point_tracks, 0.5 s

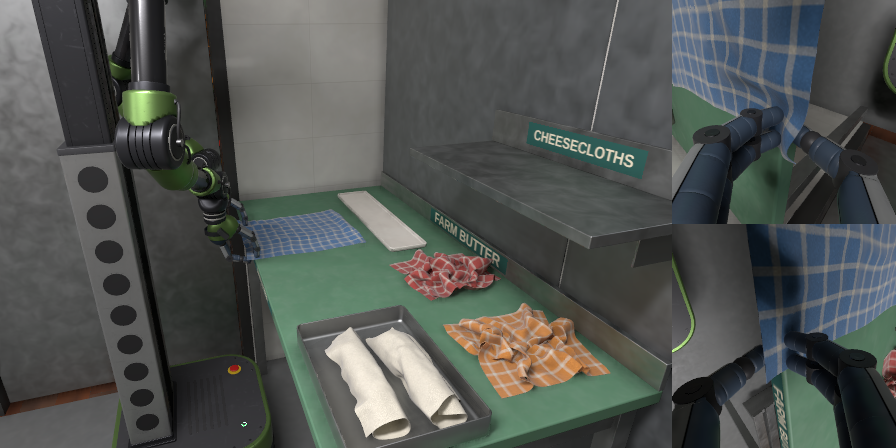R -241 86 1311, 62 62 48, 72 -69 -3, 12, tips 0 -20 145, 12 9 146, -12 9 147. L -317 -3 1527, 62 63 48, -72 69 3, 1, tips 0 9 145, 12 -9 147, -12 -9 146. Base. Camera 1393, -1 -92 -39
0: (220.1, 227.0, 1.254)
1: (247.0, 256.9, 1.311)
2: (255.0, 249.1, 1.310)
3: (0.000, -0.020, 0.145)
4: (0.012, 0.009, 0.146)
5: (-0.012, 0.009, 0.147)
10: (213.4, 198.6, 1.470)
11: (237.8, 224.2, 1.528)
12: (242.3, 219.8, 1.527)
13: (0.000, 0.009, 0.145)
14: (0.012, -0.009, 0.147)
15: (-0.012, -0.009, 0.146)
base: (0.000, 0.000, 0.000)

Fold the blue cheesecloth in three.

0: (220.0, 227.0, 1.253)
1: (247.6, 256.2, 1.311)
2: (254.2, 249.9, 1.310)
3: (0.000, -0.021, 0.145)
4: (0.012, 0.001, 0.146)
5: (-0.012, 0.005, 0.146)
10: (213.0, 198.5, 1.470)
11: (237.6, 224.0, 1.528)
12: (241.9, 219.9, 1.527)
13: (0.000, 0.002, 0.143)
14: (0.012, -0.002, 0.145)
15: (-0.012, -0.002, 0.145)
